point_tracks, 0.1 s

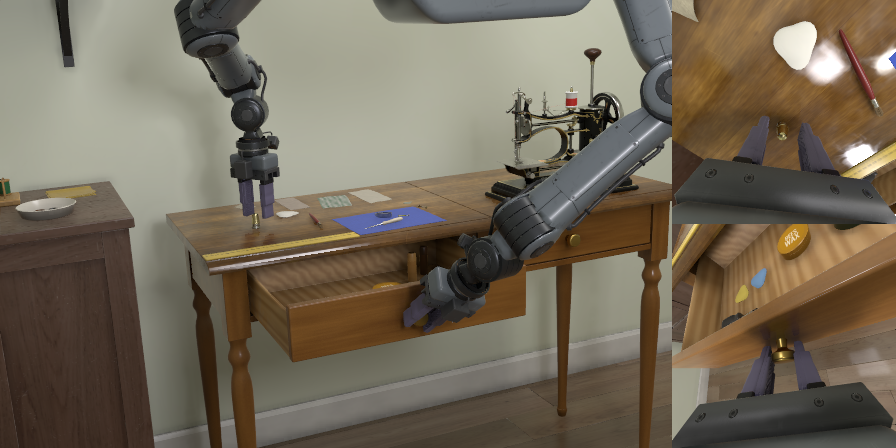R 144 165 1463, -50 54 67, 86 29 41, 29. L -166 -28 1802, 5 96 26, 82 10 -56, 42. Base. Camera 572, -5 -97 -25
0: (460.3, 284.3, 1.382)
1: (406.5, 315.2, 1.453)
2: (430.1, 322.1, 1.473)
10: (252.5, 154.0, 1.771)
11: (268.4, 211.1, 1.785)
12: (245.8, 208.4, 1.820)
base: (0.000, 0.000, 0.000)

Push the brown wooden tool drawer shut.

0: (458.5, 282.9, 1.390)
1: (407.8, 314.9, 1.463)
2: (426.6, 320.3, 1.479)
10: (250.9, 135.7, 1.760)
11: (266.9, 193.3, 1.774)
12: (244.3, 190.8, 1.809)
